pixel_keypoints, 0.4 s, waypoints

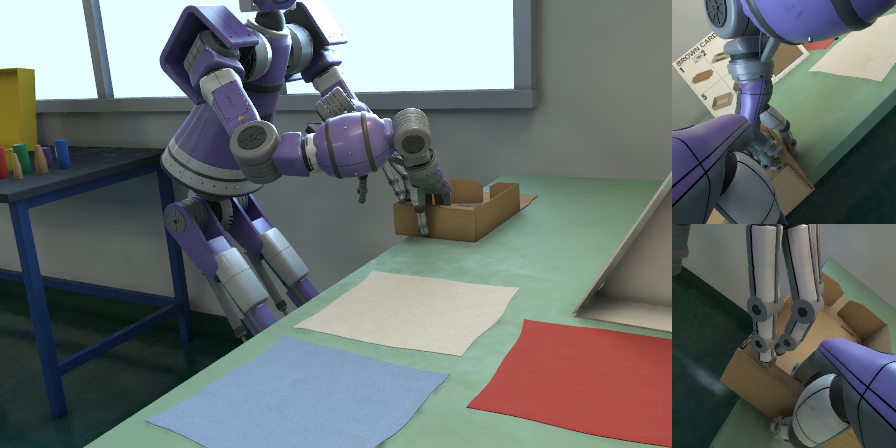R 179 12 1455, 1 99 16, 51 -14 85, 6, tips 15 42 123, 21 62 123, 4 64 124, -13 61 121. L 96 -55 1516, 18 97 18, -70 0 71, 96, tips 15 12 123, 21 -106 124, 4 -106 125, -13 -107 121. Base. Camera 1228, -8 -96 -27

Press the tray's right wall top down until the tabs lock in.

R589425502586517503590515500t501510496i500497500m500501500r500500500 L536379501527465499566464502t500501500i501499499m500500500r500499499 B500500500
